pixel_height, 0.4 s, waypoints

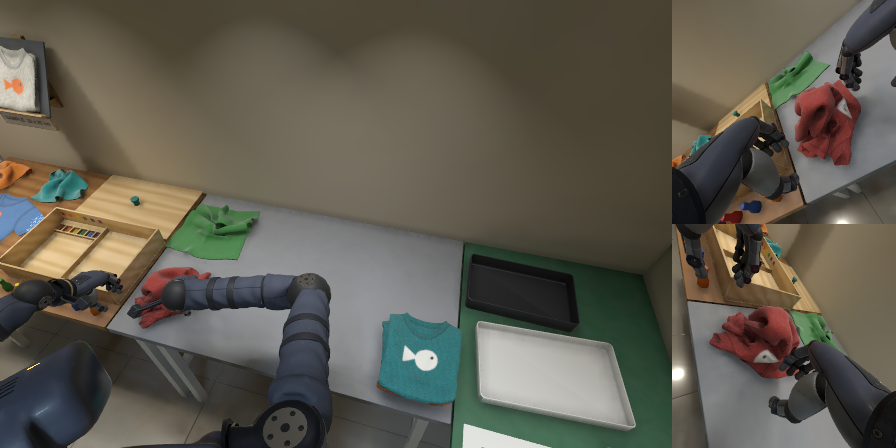R -441 941 595, -3 100 4, -44 -5 90, 42, tips 15 20 124, 21 76 125, 4 76 125, -13 77 122, -28 79 110. L -642 910 596, 2 100 8, -25 8 -96, 42, tips 15 -19 124, 21 -75 125, 4 -75 125, -13 -75 122, -27 -77 109. Base. Camera 1020, -1 72 69, 100 2 0

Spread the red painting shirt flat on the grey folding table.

R189302049498545499498t500499500i500498500m500498500r500498500l500498500 L124298064499513501492t500497500i500502500m500503500r500502500l500502500 B500500500
